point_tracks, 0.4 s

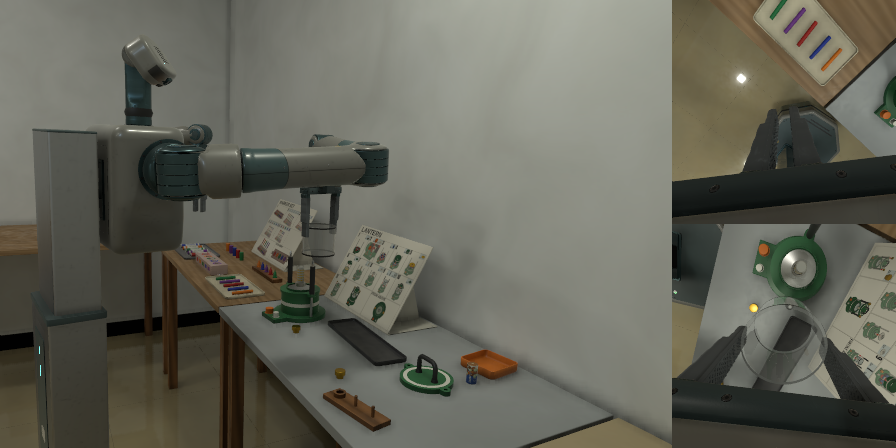R -51 23 1631, -5 99 15, 73 -7 68, 100. L -486 -56 1888, -5 99 16, 98 8 -18, 16. Base. Camera 1348, 4 -99 -16
0: (320.0, 191.6, 1.613)
1: (303.2, 232.1, 1.591)
2: (332.8, 229.0, 1.672)
10: (198.5, 173.5, 1.869)
11: (203.1, 207.6, 1.885)
12: (193.5, 206.9, 1.892)
base: (0.000, 0.000, 0.000)

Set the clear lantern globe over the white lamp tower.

0: (303.5, 198.5, 1.701)
1: (288.7, 236.9, 1.683)
2: (315.1, 233.7, 1.758)
10: (198.5, 173.5, 1.869)
11: (203.0, 207.6, 1.885)
12: (193.5, 206.9, 1.892)
